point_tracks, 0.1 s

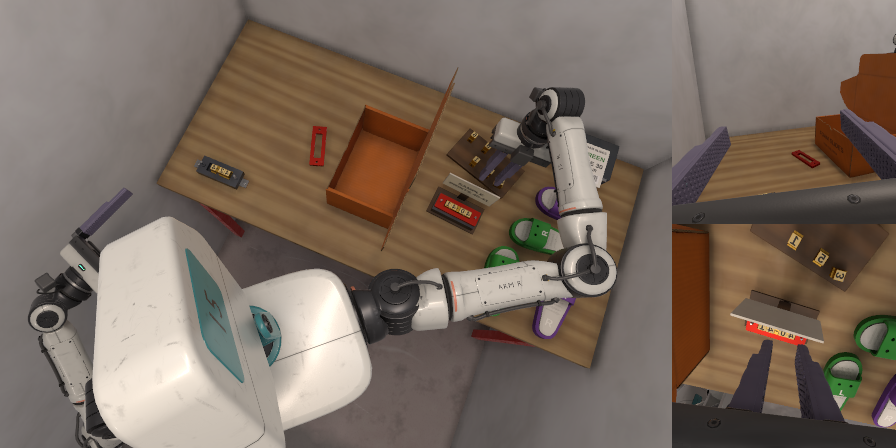R 371 -113 979, -14 40 91, 93 36 -1, 27. L -392 -21 844, 64 -74 18, 76 59 -28, 128. Base. Camera 1940, 0 -23 -97
0: (517.9, 147.4, 0.870)
1: (481.2, 172.3, 0.979)
2: (499.7, 179.3, 0.979)
10: (101.0, 257.2, 0.822)
11: (167.9, 234.4, 0.823)
12: (122.4, 192.5, 0.864)
base: (0.000, 0.000, 0.000)

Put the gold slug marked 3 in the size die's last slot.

0: (526.5, 142.3, 0.919)
1: (491.8, 168.8, 1.026)
2: (509.5, 176.1, 1.023)
10: (101.0, 257.2, 0.822)
11: (167.9, 234.4, 0.823)
12: (122.5, 192.5, 0.864)
